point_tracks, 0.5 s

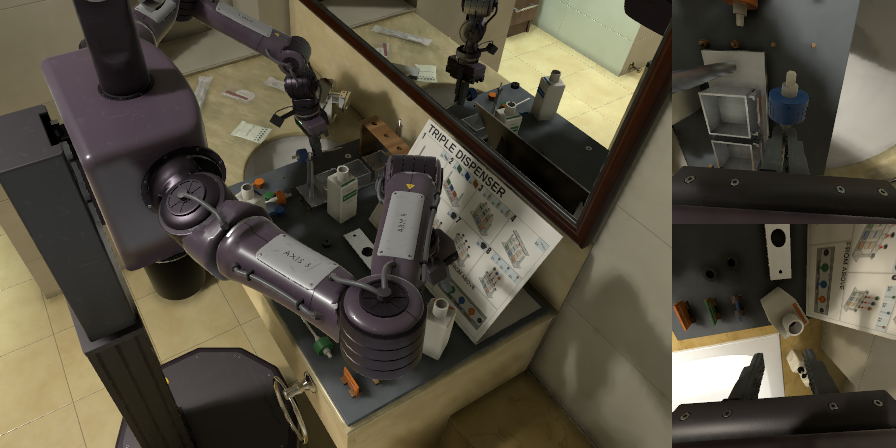R 177 127 1042, 29 68 67, 83 -53 18, 46. L -50 -193 1535, 17 71 68, -44 -57 70, 4. Base. Camera 1080, 1 -68 -73
0: (419.5, 249.8, 0.962)
1: (417.7, 302.9, 1.036)
2: (446.7, 282.8, 1.048)
10: (307.3, 113.4, 1.453)
11: (314.5, 149.0, 1.543)
12: (318.1, 153.2, 1.526)
base: (0.000, 0.000, 0.000)

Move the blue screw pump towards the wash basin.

0: (419.5, 249.6, 0.962)
1: (417.8, 302.7, 1.037)
2: (446.8, 282.6, 1.048)
10: (294.9, 124.7, 1.504)
11: (306.0, 158.0, 1.593)
12: (309.5, 161.2, 1.578)
